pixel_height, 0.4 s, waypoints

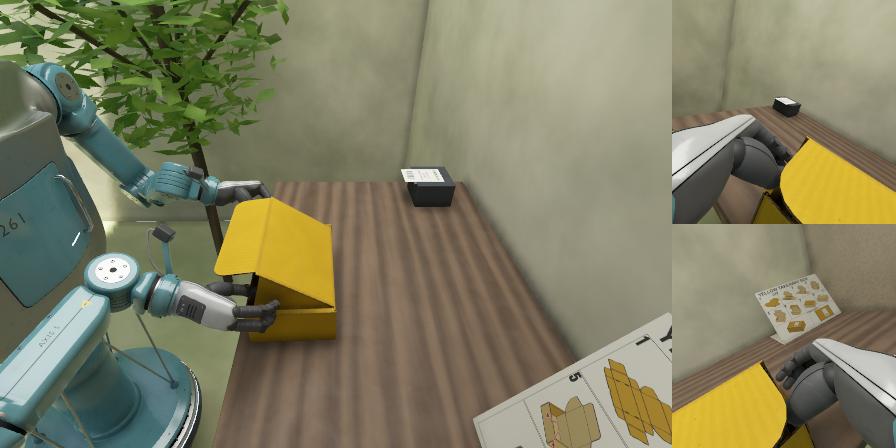R -119 449 375, 64 50 58, 67 0 -74, 28, tips 15 24 124, 21 69 126, 4 67 125. L -136 446 616, 73 49 -48, -55 0 -84, 3, tips 14 -36 125, 21 -56 127, 5 -52 124. Base. Camera 562, 1 60 80, 100 -1 0

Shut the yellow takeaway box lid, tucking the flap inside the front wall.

R255300120500500500498t501502500i500498500m500500500 L273217113500501501497t504483495i499515495m500501500 B500500500
